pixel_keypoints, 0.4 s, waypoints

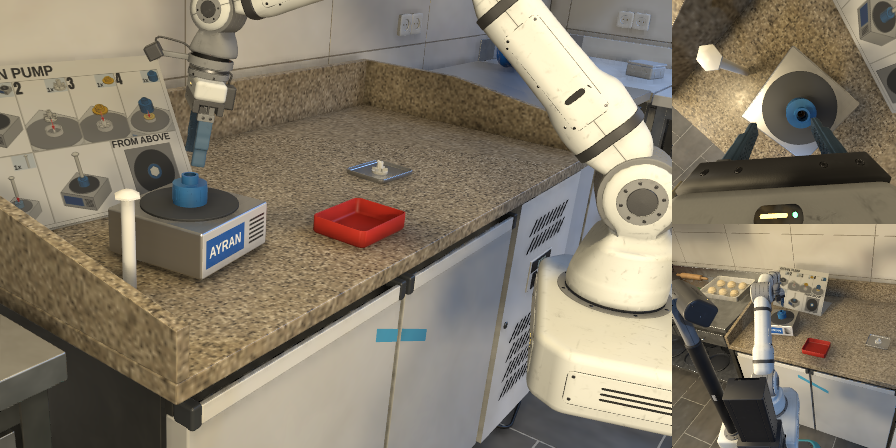R -224 -116 1204, -22 93 30, -28 -36 89, 76. Camera 535, 7 -93 -36

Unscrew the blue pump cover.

R355296523357417529353392527
